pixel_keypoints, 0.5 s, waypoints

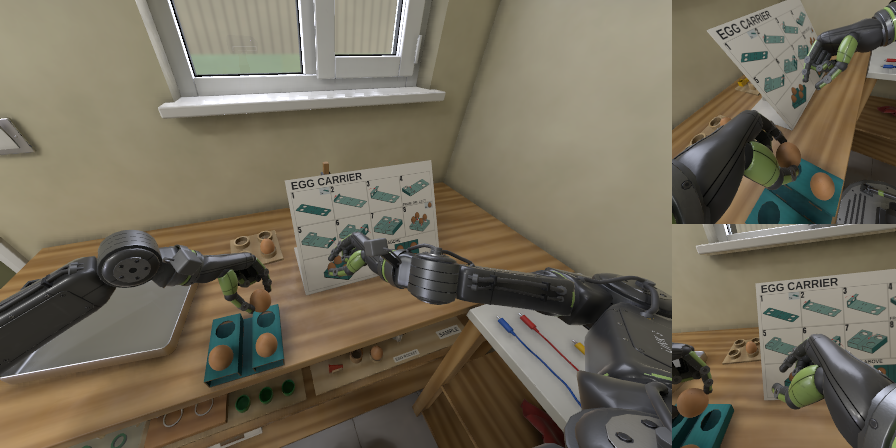R -6 88 503, -71 48 52, -2 -75 67, 9, tips 15 29 124, 15 64 125, 6 43 74, -10 41 66, -21 39 60. L -159 149 470, 39 83 41, -43 56 -71, 23, tips 15 -20 124, 15 -71 125, 7 -45 62, -10 -42 56, -22 -41 51. Base. Camera 519, 0 -79 -61

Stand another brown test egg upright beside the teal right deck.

R540522500496569496496547504t499499501i500500499m500500500r500500500l500500500 L392569566421635580430618553t501489498i502511497m500500500r500500500l501501501 B500500500
